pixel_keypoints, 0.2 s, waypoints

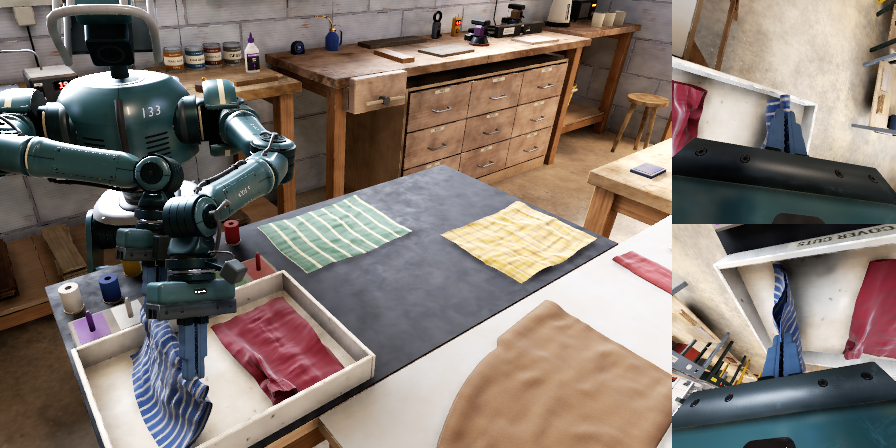R -292 130 797, -5 100 1, 75 3 66, 2. L -194 199 678, 3 100 -7, -75 -2 -66, 3. Base. Camera 651, 2 -87 -50

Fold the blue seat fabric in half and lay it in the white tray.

R301493465285608460297608457 L332569460321709452334706449 B500500500
